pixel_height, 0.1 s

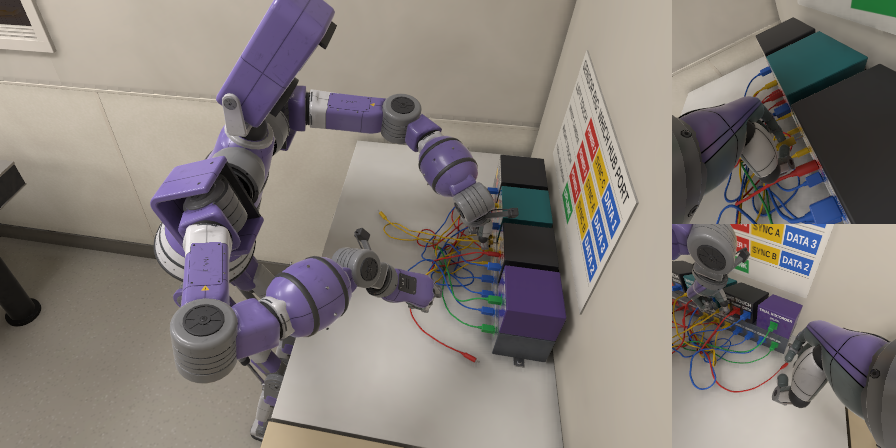R 139 848 658, 9 94 33, 99 -5 -14, 12, tips 17 28 107, 17 66 108, 7 43 74, -10 40 66. L 351 933 892, 19 97 -18, -20 -14 -97, 1, tips 19 -35 106, 19 -56 108, 6 -46 62, -10 -44 55. Base. Camera 1041, -2 69 72, 100 3 0

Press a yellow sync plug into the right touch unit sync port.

R412297193500500500501t500500500i500500500m500500500r500500500 L485243107500500500499t501490495i502510494m500500499r500500500 B500500500
